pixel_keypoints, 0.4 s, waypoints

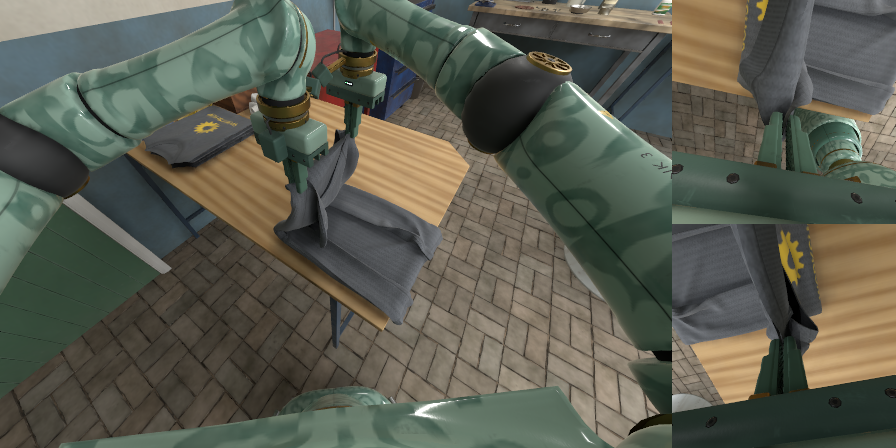R 37 -217 520, -2 61 79, -81 -47 35, 3. L -70 -74 412, 0 62 78, 82 45 -36, 6. Base. Head -5 52. Camera 1301, 0 -61 -79

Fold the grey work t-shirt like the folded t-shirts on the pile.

R520272495519363498513359494 L450344496468445494455435499 B500497503
